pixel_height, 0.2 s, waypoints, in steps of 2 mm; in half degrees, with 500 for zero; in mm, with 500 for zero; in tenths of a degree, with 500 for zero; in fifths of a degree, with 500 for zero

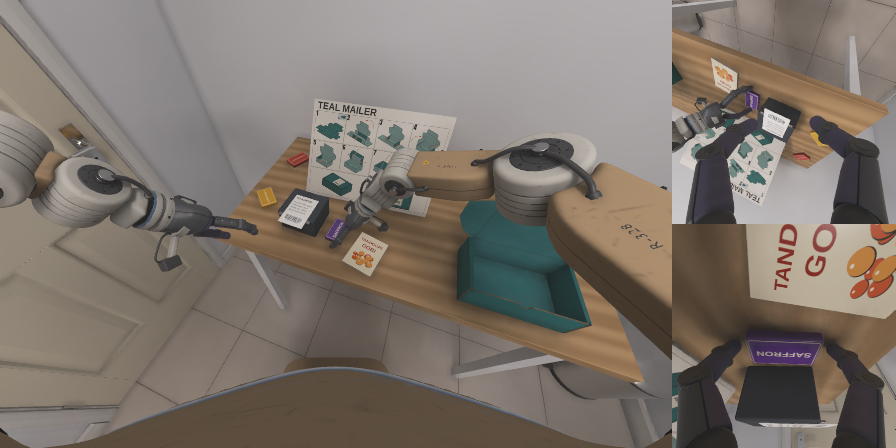R 16 557 411, -38 90 18, -43 0 -90, 101, tips 0 -59 146, 0 59 147. L -211 391 282, 40 84 36, -92 38 13, 60, tips 0 39 146, 0 -39 147. Base. Head 0 52. Camera 1433, 0 79 62, 100 0 0

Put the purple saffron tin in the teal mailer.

R340230438500500500490t500505500i500495500 L236232521500500500501t500500500i500500500 B500500500
